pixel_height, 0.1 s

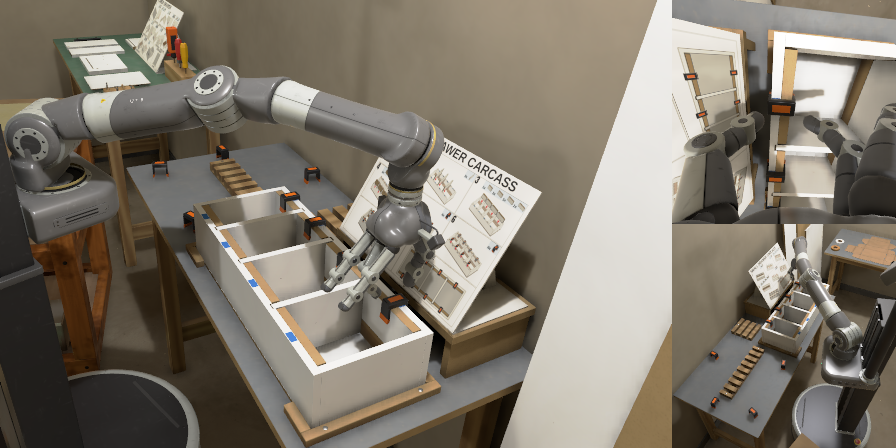R 137 651 916, -2 100 0, -86 -2 -51, 53, tips 0 -39 176, 30 124 158, 0 37 178, -30 124 158. Base. Camera 835, 2 50 87, 100 -5 0

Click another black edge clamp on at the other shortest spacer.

R380266199500490501501t500499500i500501499m500500500r500501499 B500500500
